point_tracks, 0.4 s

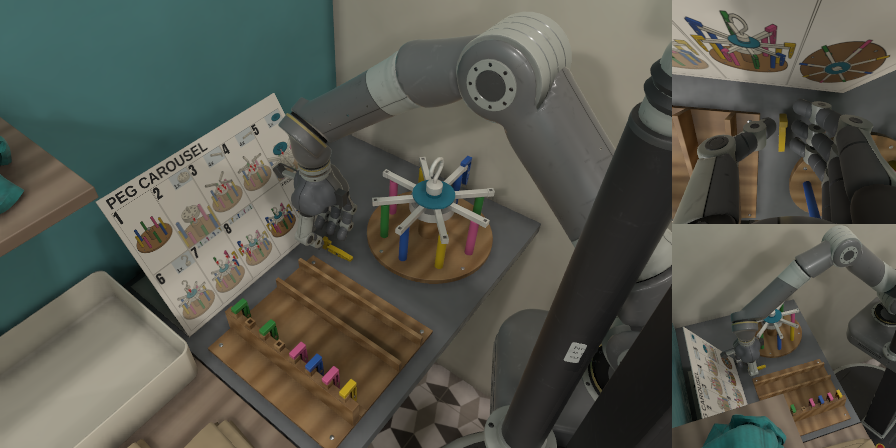R -25 19 1120, 8 66 74, 59 -63 50, 20, tips 0 -23 175, 30 20 178, 0 20 178, -30 20 178. Base. Camera 847, -4 -70 -71
0: (317.3, 191.6, 1.031)
1: (317.4, 238.2, 1.110)
2: (328.8, 226.0, 1.130)
3: (0.000, -0.023, 0.175)
4: (0.030, 0.020, 0.178)
5: (0.000, 0.020, 0.178)
6: (-0.030, 0.020, 0.178)
base: (0.000, 0.000, 0.000)

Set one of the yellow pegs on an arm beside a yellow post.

0: (318.0, 197.0, 1.042)
1: (317.8, 242.8, 1.121)
2: (329.3, 230.6, 1.141)
4: (0.030, 0.021, 0.178)
5: (0.000, 0.021, 0.178)
6: (-0.030, 0.021, 0.178)
base: (0.000, 0.000, 0.001)
